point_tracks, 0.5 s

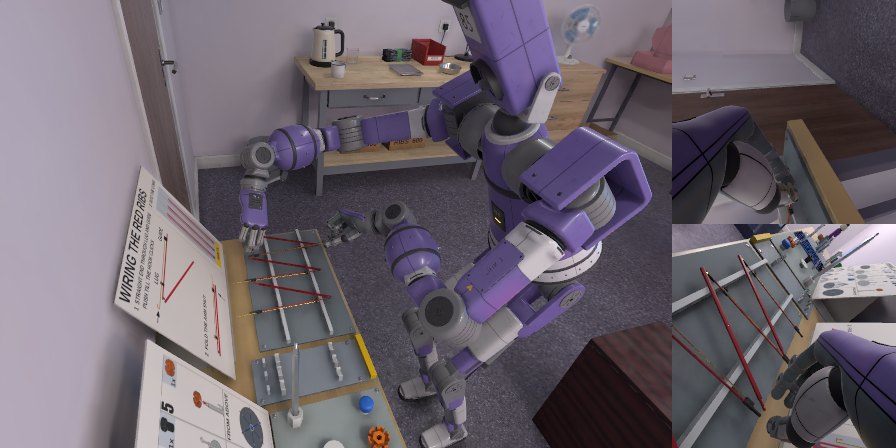R -222 51 1002, -36 80 48, 30 59 -75, 17, tips 15 31 124, 24 63 126, 6 63 125, -10 40 66. L -24 48 1074, -81 57 14, 29 59 -76, 0, tips 15 -39 125, 17 -52 126, 6 -44 70, -10 -40 63. Base. Camera 710, 7 -80 -60
0: (260.8, 204.4, 0.945)
1: (247.5, 238.5, 1.016)
2: (249.4, 247.4, 0.988)
3: (0.015, 0.031, 0.124)
4: (0.024, 0.063, 0.126)
5: (0.006, 0.063, 0.125)
6: (-0.010, 0.040, 0.066)
10: (361.9, 215.1, 1.057)
11: (327.3, 242.6, 1.066)
12: (325.3, 238.0, 1.081)
13: (0.015, -0.039, 0.125)
14: (0.017, -0.052, 0.126)
15: (0.006, -0.044, 0.070)
16: (-0.010, -0.040, 0.063)
base: (0.000, 0.000, 0.000)

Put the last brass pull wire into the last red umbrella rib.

10: (361.4, 215.2, 1.057)
11: (326.8, 242.7, 1.066)
12: (324.9, 238.1, 1.081)
13: (0.015, -0.041, 0.124)
14: (0.017, -0.049, 0.125)
16: (-0.010, -0.040, 0.064)
